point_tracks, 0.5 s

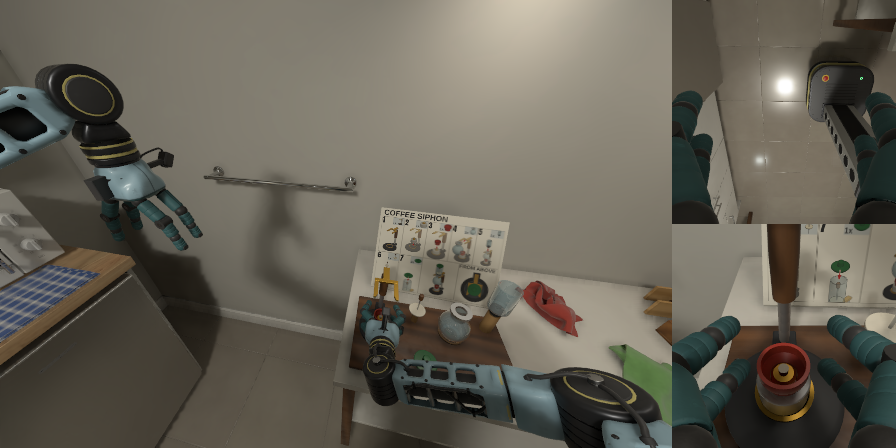R 135 258 660, 19 -23 96, 98 11 -17, 61, tips 19 -39 131, 19 39 131, -19 35 130, -19 -35 131. L -329 17 412, 0 83 56, 98 11 -16, 112, tips 19 66 131, 19 -66 131, -19 -66 131, -19 66 131. Base. Camera 1474, 0 -83 -56
0: (381.0, 340.5, 0.545)
1: (366.9, 308.4, 0.666)
2: (394.8, 313.2, 0.653)
3: (0.019, -0.039, 0.131)
4: (0.019, 0.039, 0.131)
5: (-0.019, 0.035, 0.130)
6: (-0.019, -0.035, 0.131)
10: (121.6, 169.1, 0.346)
11: (187.4, 236.2, 0.402)
12: (126.5, 228.0, 0.423)
13: (0.019, 0.066, 0.131)
14: (0.019, -0.066, 0.131)
15: (-0.019, -0.066, 0.131)
16: (-0.019, 0.066, 0.131)
base: (0.000, 0.000, 0.000)

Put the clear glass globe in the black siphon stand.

0: (387.9, 358.2, 0.506)
1: (369.9, 320.7, 0.628)
2: (401.6, 325.9, 0.614)
3: (0.019, -0.045, 0.131)
4: (0.019, 0.045, 0.131)
5: (-0.019, 0.045, 0.131)
6: (-0.019, -0.045, 0.131)
10: (121.5, 169.1, 0.346)
11: (187.3, 236.2, 0.402)
12: (126.4, 228.0, 0.423)
